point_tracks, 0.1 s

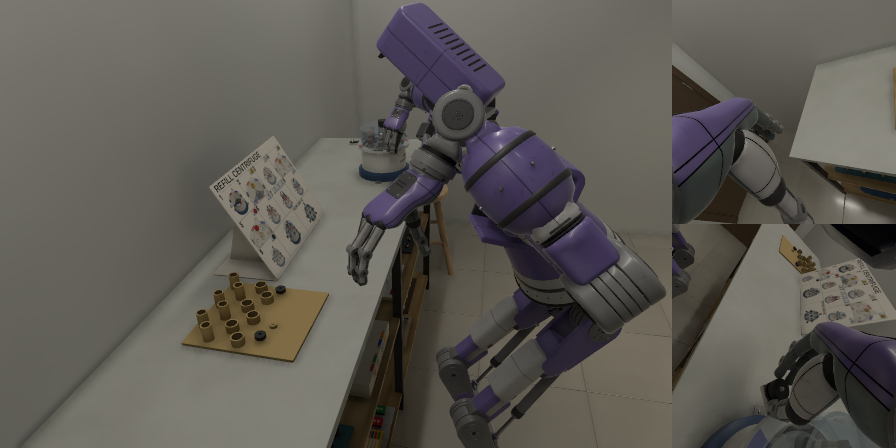R 206 -275 1818, -9 84 54, -55 41 -73, 26, tips 15 26 124, 24 68 125, 6 68 125, -10 40 66. L 81 52 750, 7 89 45, 91 -24 33, 96, tips 15 12 123, 21 -106 124, 4 -106 125, -13 -107 122. Base. Camera 731, -7 -89 -45
0: (397.9, 114.6, 1.753)
1: (395.5, 144.5, 1.835)
2: (389.5, 148.4, 1.801)
3: (0.015, 0.026, 0.124)
4: (0.024, 0.068, 0.125)
5: (0.006, 0.068, 0.125)
6: (-0.010, 0.040, 0.066)
10: (387.3, 183.1, 0.696)
11: (423.0, 247.8, 0.769)
12: (354.3, 268.8, 0.731)
13: (0.015, 0.012, 0.123)
14: (0.021, -0.106, 0.124)
15: (0.004, -0.106, 0.125)
16: (-0.013, -0.107, 0.122)
base: (0.000, 0.000, 0.000)

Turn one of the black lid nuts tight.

0: (398.2, 114.9, 1.753)
1: (395.3, 145.1, 1.831)
2: (390.3, 148.3, 1.804)
3: (0.015, 0.031, 0.124)
4: (0.024, 0.064, 0.125)
5: (0.006, 0.064, 0.125)
10: (387.4, 183.1, 0.696)
11: (423.1, 247.8, 0.769)
12: (354.3, 268.8, 0.731)
